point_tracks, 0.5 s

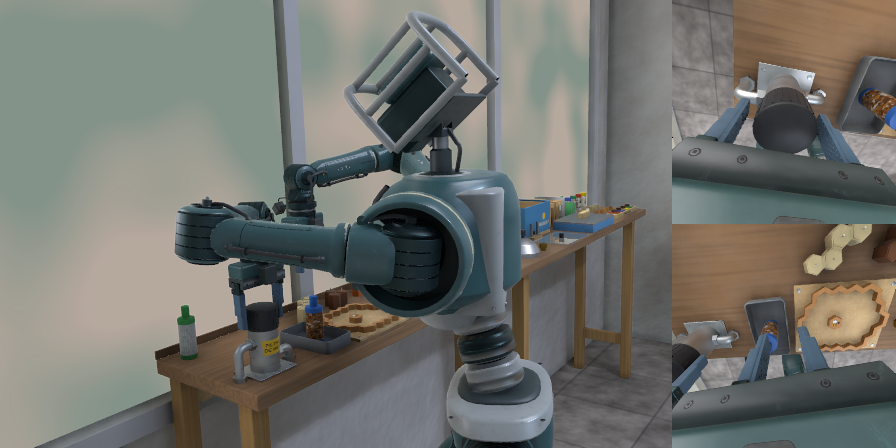R -72 98 1492, 5 99 15, 52 -16 84, 37. L -154 191 1300, 6 98 17, 68 -17 71, 84. Base. Camera 1379, -5 -99 -16
0: (301.4, 214.2, 1.474)
1: (297.6, 267.2, 1.468)
2: (311.1, 262.1, 1.516)
10: (254.9, 259.3, 1.280)
11: (278.8, 309.5, 1.338)
12: (239.7, 323.3, 1.263)
base: (0.000, 0.000, 0.000)

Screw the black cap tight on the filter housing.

0: (301.6, 214.1, 1.474)
1: (297.7, 267.1, 1.468)
2: (311.3, 262.0, 1.516)
10: (255.8, 256.3, 1.279)
11: (280.1, 306.8, 1.336)
12: (240.1, 320.2, 1.263)
